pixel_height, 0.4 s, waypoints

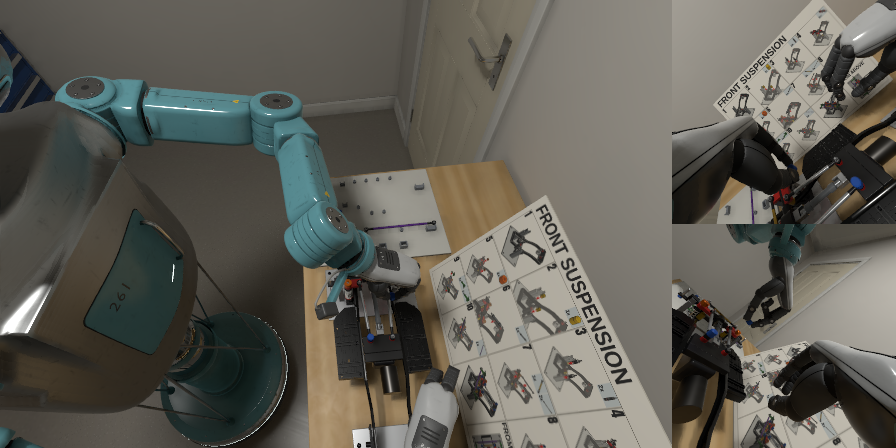R 126 588 79, 36 82 43, 32 -55 78, 12, tips 15 33 124, 21 60 125, 4 60 125. L 66 566 227, 2 100 1, -100 2 -8, 0, tips 16 -36 124, 16 -58 126, 6 -45 62. Base. Camera 732, -5 83 55, 100 6 0

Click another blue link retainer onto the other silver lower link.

R438388145500500500499t500500499i500500500m500500500 L393329144500501499499t501490497i501511496m500500500
